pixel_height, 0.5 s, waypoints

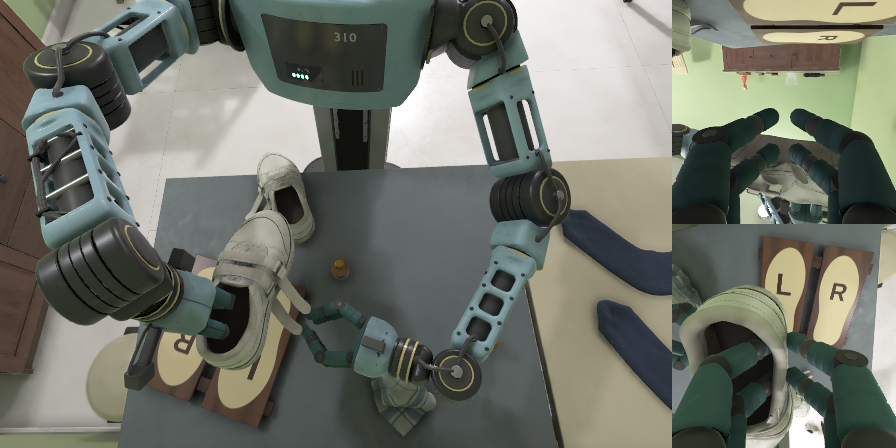R -206 510 88, 0 100 0, -98 0 18, 2, tips 18 -10 130, 19 8 130, -19 8 130, -19 -6 130. L -74 621 90, -92 18 35, -36 1 -93, 9, tips 18 13 130, 19 -12 130, -19 -12 130, -19 12 130. Base. Camera 795, -6 92 39, 100 6 0

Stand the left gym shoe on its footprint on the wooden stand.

R205313286500500500498t501522488i500464474m500465474r500537469 L305316208500500501505t500503501i500497501m500497501r500502501 B500500500
